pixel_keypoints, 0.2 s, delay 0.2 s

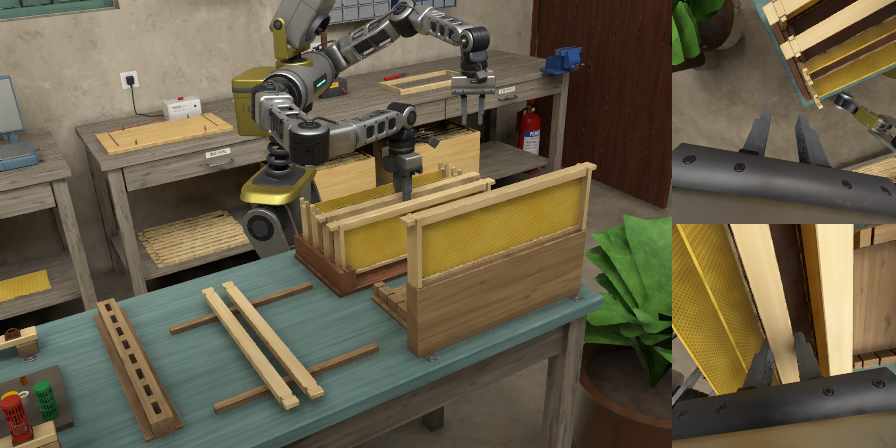R 168 -69 1629, 7 91 42, 48 34 -81, 25. L 365 -280 1732, 6 90 43, -98 -3 20, 30. Base. Camera 801, -6 -90 -42

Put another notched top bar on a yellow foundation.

R564391500558453505572465495 L635276500 B500500500
